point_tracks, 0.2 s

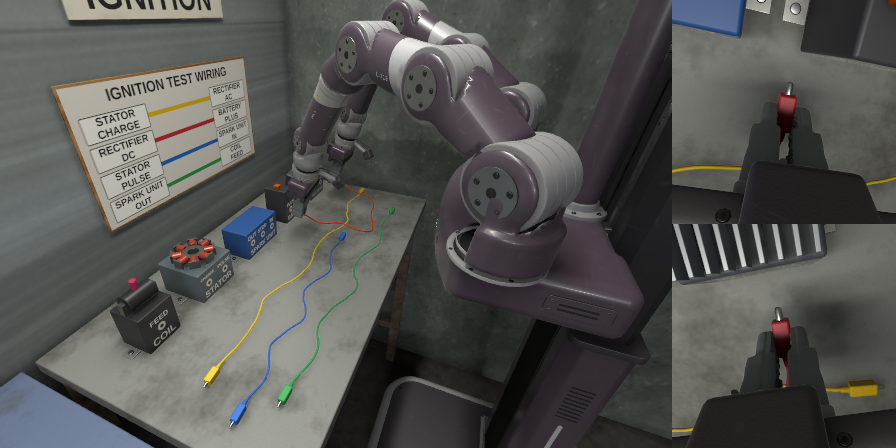R -5 -151 1126, -25 76 60, 39 -48 78, 12. L -100 -38 942, -19 69 70, 38 -61 70, 12. Base. Camera 535, 1 -85 -53
0: (343.0, 144.5, 1.054)
1: (331.6, 179.1, 1.113)
2: (335.4, 175.5, 1.138)
10: (304.1, 175.1, 0.858)
11: (301.4, 206.1, 0.953)
12: (296.2, 212.7, 0.931)
base: (0.000, 0.000, 0.000)

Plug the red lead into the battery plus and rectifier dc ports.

0: (338.1, 149.7, 1.044)
1: (327.6, 183.6, 1.108)
2: (330.1, 181.3, 1.124)
10: (307.0, 174.9, 0.885)
11: (303.1, 206.0, 0.977)
12: (300.0, 210.1, 0.963)
